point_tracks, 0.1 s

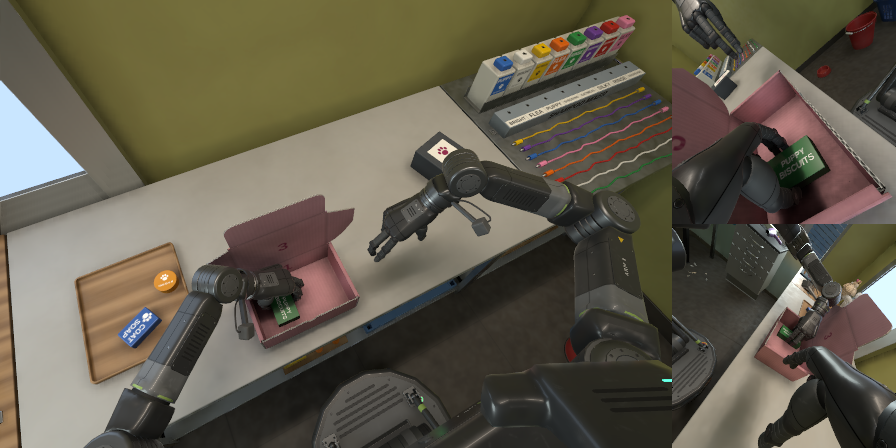R 141 49 788, -3 50 87, -92 33 -22, 96, tips 15 -12 123, 24 104 125, 6 106 125, -10 40 66, -21 39 60. L -131 184 849, -4 50 87, -90 35 -24, 49, tips 15 -12 124, 24 -76 125, 6 -76 125, -10 -42 56, -22 -42 51. Base. Camera 859, 4 -49 -87
0: (409.2, 217.6, 0.684)
1: (419.9, 236.1, 0.801)
2: (374.7, 253.9, 0.775)
3: (0.015, -0.012, 0.123)
4: (0.024, 0.104, 0.125)
5: (0.006, 0.106, 0.125)
6: (-0.010, 0.040, 0.066)
7: (-0.021, 0.039, 0.060)
10: (275.8, 281.5, 0.745)
11: (267.6, 304.6, 0.841)
12: (294.4, 293.1, 0.858)
13: (0.015, -0.012, 0.124)
14: (0.024, -0.076, 0.125)
15: (0.006, -0.076, 0.125)
16: (-0.010, -0.042, 0.056)
17: (-0.022, -0.042, 0.051)
base: (0.000, 0.000, 0.000)

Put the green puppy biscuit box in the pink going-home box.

0: (409.1, 217.5, 0.684)
1: (419.8, 236.0, 0.801)
2: (374.7, 253.9, 0.775)
4: (0.024, 0.106, 0.124)
5: (0.006, 0.105, 0.125)
10: (275.7, 281.5, 0.745)
11: (266.6, 305.0, 0.840)
12: (295.3, 292.7, 0.858)
13: (0.015, -0.010, 0.124)
14: (0.024, -0.079, 0.125)
15: (0.006, -0.079, 0.125)
16: (-0.011, -0.042, 0.056)
17: (-0.021, -0.042, 0.051)
